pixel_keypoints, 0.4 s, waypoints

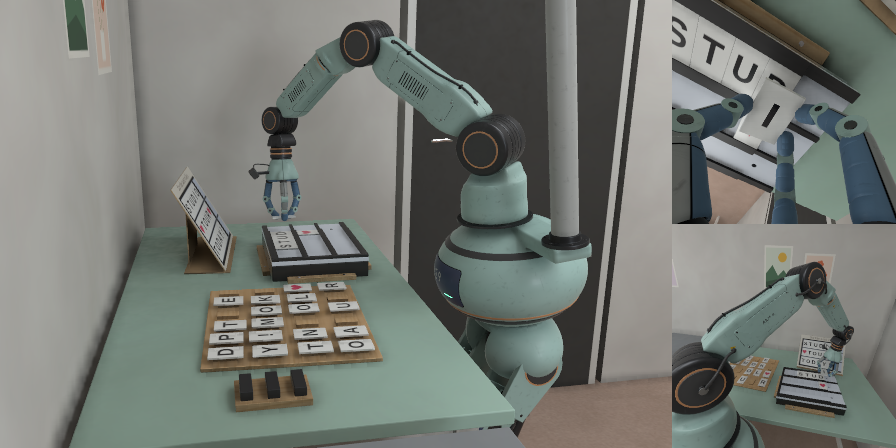R -144 -28 1798, 2 99 14, -16 -13 98, 38, tips 0 -41 147, 17 11 148, -17 12 147. Base. Camera 541, 0 -97 -26

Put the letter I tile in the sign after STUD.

R440427536442491540441488532t500507499i499496499m500497500 B500500500
